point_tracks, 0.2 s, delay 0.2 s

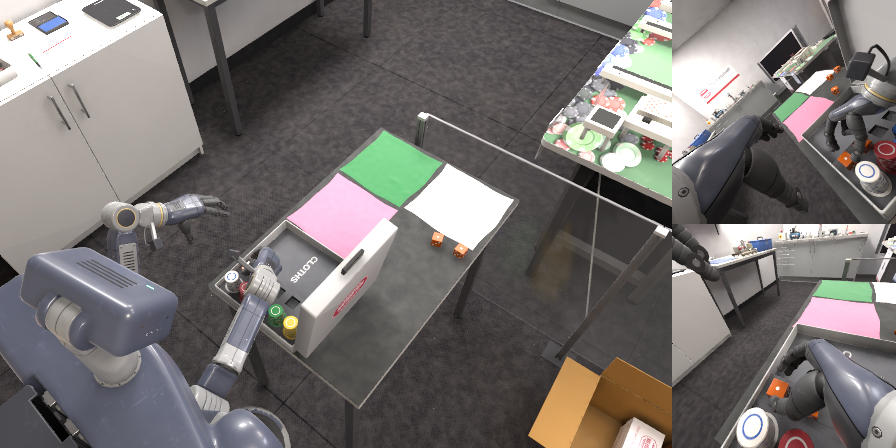R -238 112 1445, -55 21 81, 53 -67 53, 38, tips 15 20 125, 24 72 126, 7 73 126, -10 43 57, -22 41 52. L -336 6 1358, 31 41 86, -78 63 -3, 96, tips 15 12 123, 21 -106 124, 4 -106 125, -13 -107 122, -28 -104 102. Base. Camera 1284, -2 -60 -80
0: (268.9, 256.4, 1.348)
1: (243.5, 270.4, 1.430)
2: (256.2, 255.8, 1.460)
3: (0.015, 0.020, 0.125)
4: (0.024, 0.072, 0.126)
5: (0.007, 0.073, 0.126)
6: (-0.010, 0.043, 0.057)
7: (-0.022, 0.041, 0.052)
10: (181.7, 205.4, 1.255)
11: (190.0, 239.4, 1.357)
12: (224.5, 211.6, 1.360)
13: (0.015, 0.012, 0.123)
14: (0.021, -0.106, 0.124)
15: (0.004, -0.106, 0.125)
16: (-0.013, -0.107, 0.122)
17: (-0.028, -0.104, 0.102)
base: (0.000, 0.000, 0.000)

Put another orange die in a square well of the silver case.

0: (261.1, 247.1, 1.293)
1: (240.5, 264.8, 1.383)
2: (256.2, 250.4, 1.412)
3: (0.015, 0.020, 0.124)
4: (0.024, 0.074, 0.126)
5: (0.007, 0.075, 0.125)
6: (-0.010, 0.040, 0.064)
7: (-0.021, 0.039, 0.058)
10: (181.6, 205.4, 1.255)
11: (189.9, 239.4, 1.356)
12: (224.4, 211.6, 1.359)
